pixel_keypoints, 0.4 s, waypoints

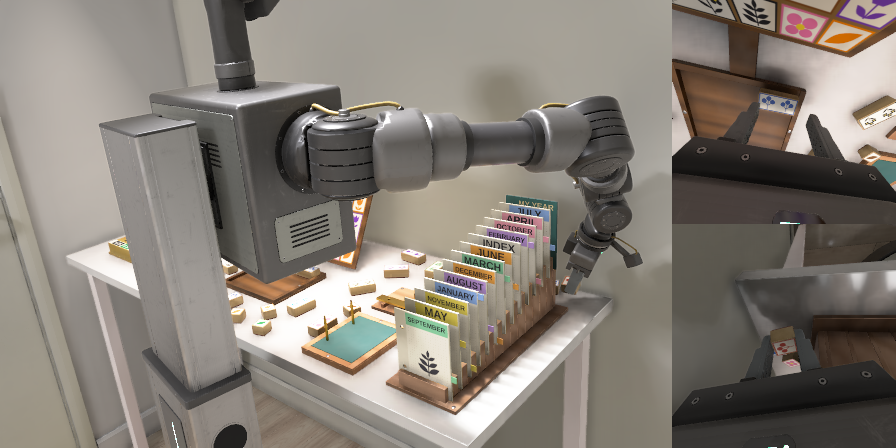R 511 126 1293, -5 75 66, -57 52 -63, 30. L -69 75 1553, 4 96 27, 72 16 -68, 66. Base. Camera 1452, -11 -94 -33

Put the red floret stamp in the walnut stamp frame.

R754498488740553487733569491 L500458464512532470494524462 B500500500
